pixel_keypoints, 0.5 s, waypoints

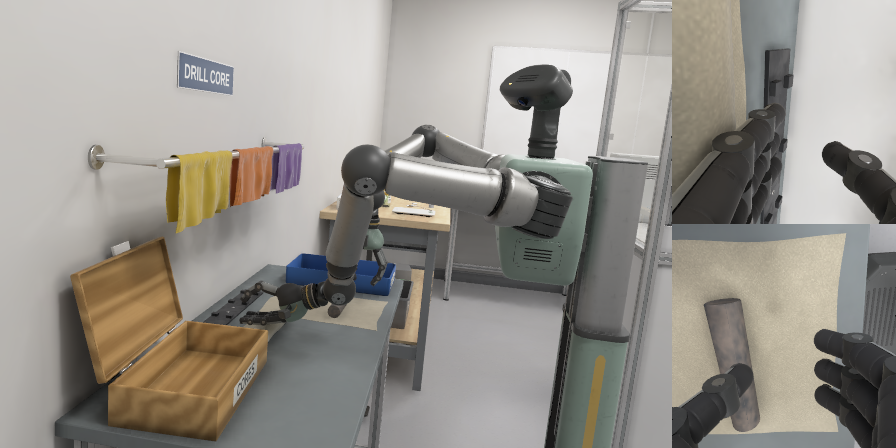R 82 153 1703, -8 98 17, 98 11 -19, 44, tips 0 -32 145, 23 30 147, 0 30 147, -23 30 146. L -208 217 1445, -93 27 25, -30 -95 -9, 29, tips 0 37 143, 23 -8 155, 0 -10 156, -23 -7 155. Base. Camera 534, 7 -98 -17

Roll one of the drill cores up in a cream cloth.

R531517500514575501539579500t500500500i500500500m500500500r500500500 L453616503405615503412647503t500500500i500498500m500494501r500498500 B500500500
